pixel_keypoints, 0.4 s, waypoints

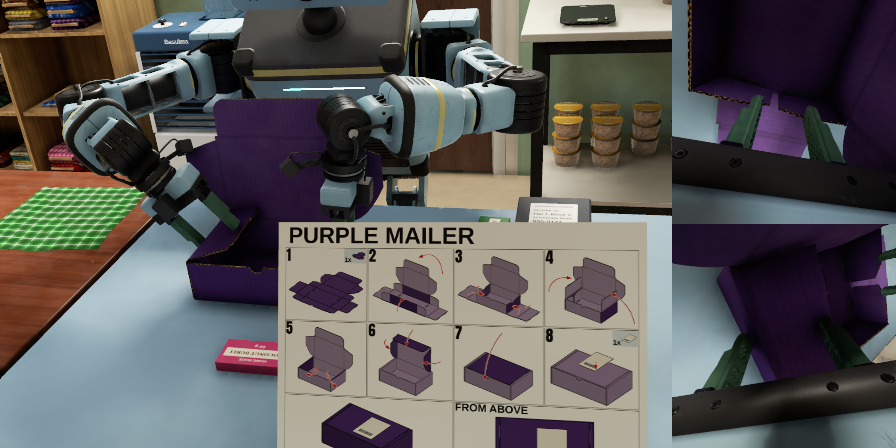R -204 14 1321, 67 66 33, 70 -42 -58, 75. L 12 26 1264, 1 86 51, 23 -50 83, 45. Base. Camera 695, -10 -88 -47

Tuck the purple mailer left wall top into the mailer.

R349451481369525501403519519 L507436505513515506503549504 B500500500
